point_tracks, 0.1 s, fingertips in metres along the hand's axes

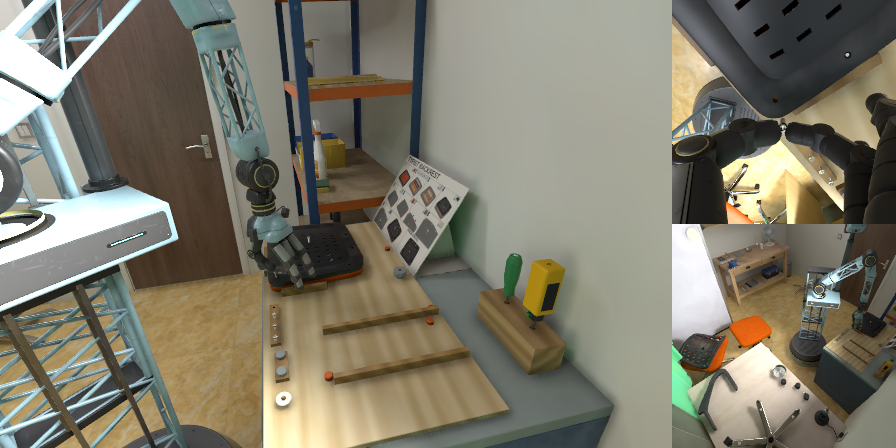R -166 129 924, 9 91 41, 89 11 -44, 3, tips 0 -15 158, 30 94 176, 0 11 160, -30 94 176. Base. Camera 588, -5 -90 -43
0: (267.3, 230.7, 0.875)
1: (271.4, 269.2, 0.929)
2: (278.1, 270.6, 0.919)
3 thumb: (0.000, -0.015, 0.158)
4 index: (0.030, 0.094, 0.176)
5 middle: (0.000, 0.011, 0.160)
6 ring: (-0.030, 0.094, 0.176)
base: (0.000, 0.000, 0.000)

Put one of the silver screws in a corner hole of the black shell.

0: (268.7, 229.0, 0.896)
1: (273.2, 266.8, 0.950)
2: (278.4, 268.4, 0.939)
3 thumb: (0.000, -0.009, 0.155)
4 index: (0.030, 0.094, 0.177)
5 middle: (0.000, 0.003, 0.155)
